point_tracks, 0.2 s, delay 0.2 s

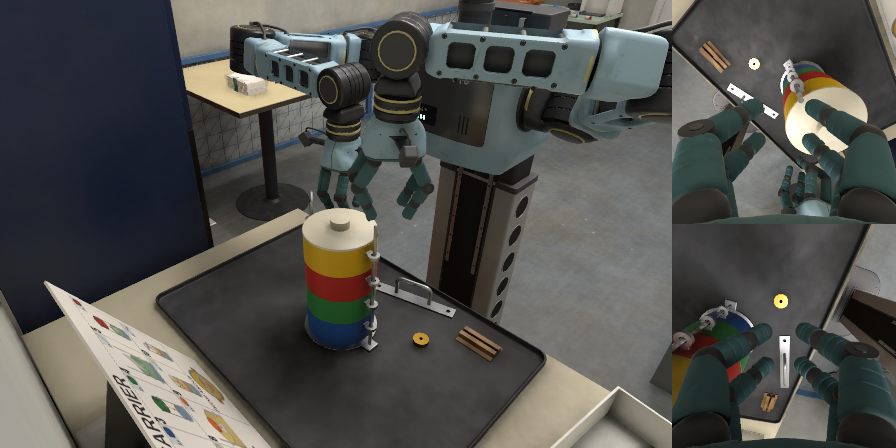R 13 -41 890, 0 84 54, 50 -47 72, 20, tips 18 -18 131, 19 18 131, -19 18 131, -19 -18 131. L 74 -29 682, -2 83 55, -100 4 -9, 36, tips 18 26 131, 19 -26 131, -19 -26 132, -19 26 131. Base. Camera 629, 0 -84 -55
0: (342.3, 142.1, 0.825)
1: (336.8, 206.1, 0.875)
2: (347.2, 197.0, 0.904)
3: (0.018, -0.018, 0.131)
4: (0.019, 0.018, 0.131)
5: (-0.019, 0.018, 0.131)
6: (-0.019, -0.018, 0.131)
10: (394.0, 124.3, 0.616)
11: (367.3, 203.7, 0.679)
12: (405.5, 202.5, 0.684)
13: (0.018, 0.026, 0.131)
14: (0.019, -0.026, 0.131)
15: (-0.019, -0.026, 0.132)
16: (-0.019, 0.026, 0.131)
base: (0.000, 0.000, 0.000)

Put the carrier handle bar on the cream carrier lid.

0: (393.0, 107.8, 0.742)
1: (383.7, 180.7, 0.793)
2: (393.6, 171.2, 0.822)
10: (462.2, 178.2, 0.604)
11: (431.0, 256.5, 0.663)
12: (466.8, 249.8, 0.677)
